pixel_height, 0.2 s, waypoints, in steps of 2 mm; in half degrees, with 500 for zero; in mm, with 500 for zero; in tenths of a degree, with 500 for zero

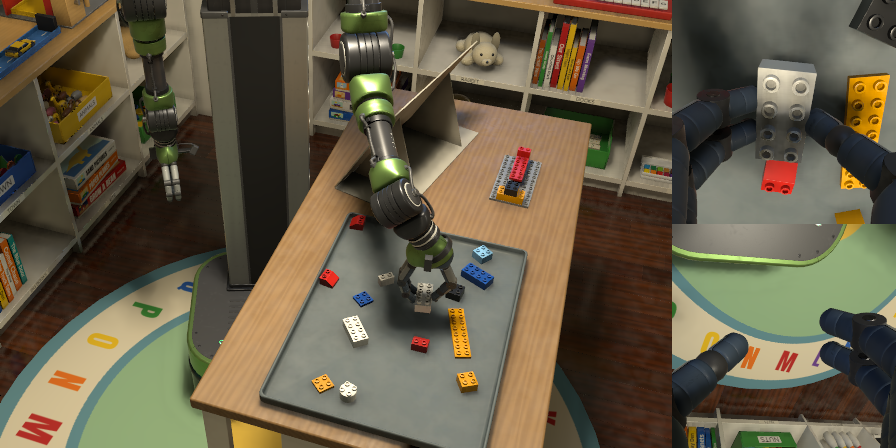R -432 1362 1707, 10 92 -37, 23 -39 -89, 45, tips 0 -32 145, 12 30 147, -12 30 147. L 193 1146 1117, 0 100 0, 98 0 -17, 25, tips 0 20 144, 12 -22 146, -12 -22 147. Base. Camera 1989, 1 65 76, 100 -1 0

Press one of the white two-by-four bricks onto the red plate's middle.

R172192313500500500501t500499500i500500500m500500500 L436275425500468501485t500474487i500524491m500524491 B500500500
